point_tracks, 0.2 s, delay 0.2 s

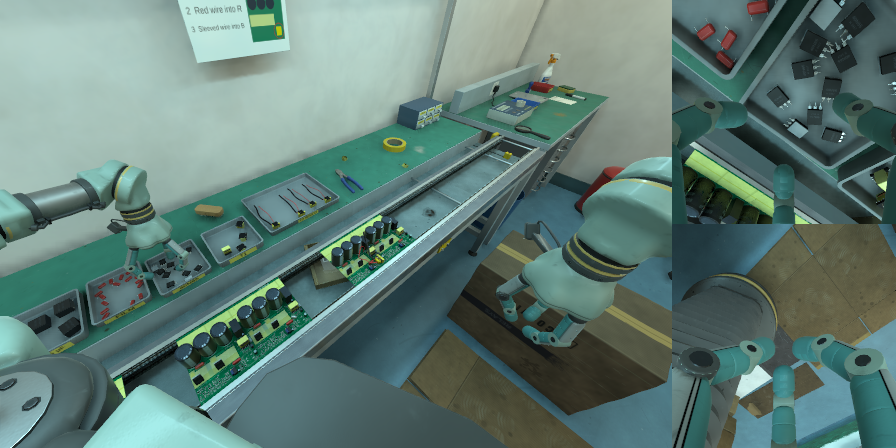R 306 154 410, 0 72 69, 87 34 -35, 17, tips 0 -17 146, 14 8 146, -14 8 146. L -438 111 657, 2 83 55, -35 -51 78, 68, tips 0 50 147, 34 -19 142, -32 -18 139. Base. Head 22 42. Camera 671, 1 -72 -69
0: (572.4, 275.7, 0.327)
1: (511.3, 313.2, 0.416)
2: (537.4, 324.1, 0.403)
3: (0.000, -0.017, 0.146)
4: (0.014, 0.008, 0.146)
5: (-0.014, 0.008, 0.146)
10: (145.9, 227.7, 0.590)
11: (168.7, 255.4, 0.691)
12: (162.9, 277.3, 0.622)
13: (0.000, 0.050, 0.147)
14: (0.034, -0.019, 0.142)
15: (-0.032, -0.018, 0.139)
base: (0.000, 0.000, 0.000)
head: (0.385, 0.734)

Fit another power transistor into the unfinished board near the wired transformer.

0: (572.2, 275.6, 0.327)
1: (511.1, 313.2, 0.416)
2: (537.3, 324.1, 0.403)
4: (0.015, 0.008, 0.146)
10: (147.9, 226.8, 0.598)
11: (168.4, 255.8, 0.691)
12: (168.7, 269.6, 0.651)
13: (0.000, 0.032, 0.134)
14: (0.019, -0.011, 0.132)
15: (-0.021, -0.012, 0.132)
head: (0.384, 0.734)
